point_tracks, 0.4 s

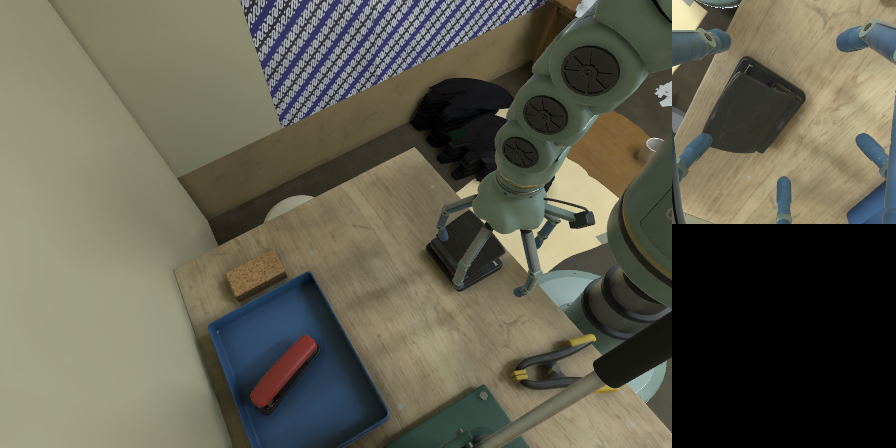R 254 48 702, 11 52 84, -99 17 3, 140, tips 0 -77 191, 72 -24 191, 45 62 191, -45 61 191, -73 -24 191. Camera 774, -13 -52 -84
0: (503.8, 212.8, 0.601)
1: (535.5, 243.9, 0.700)
2: (439.9, 259.9, 0.704)
3: (0.000, -0.077, 0.191)
4: (0.072, -0.024, 0.191)
5: (0.045, 0.062, 0.191)
6: (-0.045, 0.061, 0.191)
7: (-0.073, -0.024, 0.191)

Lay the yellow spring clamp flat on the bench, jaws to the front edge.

0: (542.6, 251.3, 0.566)
1: (576.8, 300.2, 0.644)
2: (468.9, 274.2, 0.689)
6: (-0.045, 0.062, 0.191)
7: (-0.072, -0.024, 0.191)
